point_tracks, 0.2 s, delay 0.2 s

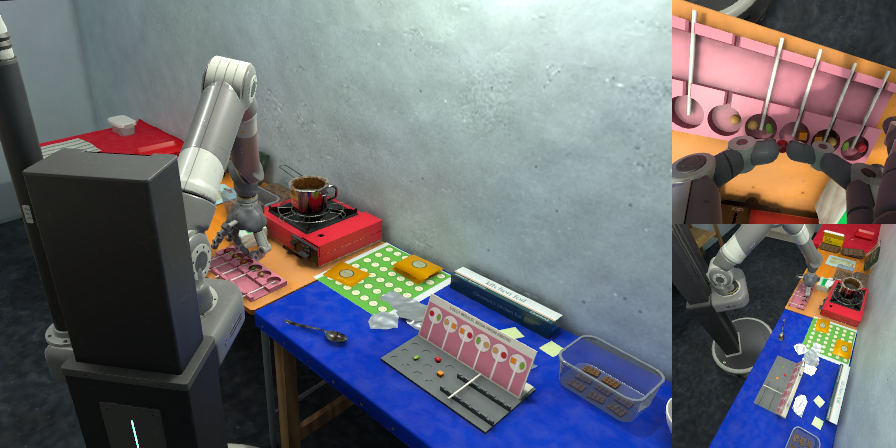R -261 93 1712, -5 87 49, -81 -32 49, 7, tips 0 -17 157, 30 113 166, 0 13 160, -30 113 166. Base. Camera 917, -1 -89 -46
0: (246.8, 219.2, 1.653)
1: (251.2, 255.8, 1.705)
2: (244.6, 252.7, 1.718)
3: (0.000, -0.017, 0.157)
4: (0.030, 0.113, 0.166)
5: (0.000, 0.013, 0.160)
6: (-0.030, 0.113, 0.166)
base: (0.000, 0.000, 0.000)

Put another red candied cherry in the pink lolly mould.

0: (245.3, 219.5, 1.656)
1: (249.5, 255.8, 1.710)
2: (243.7, 253.0, 1.722)
5: (0.000, 0.011, 0.159)
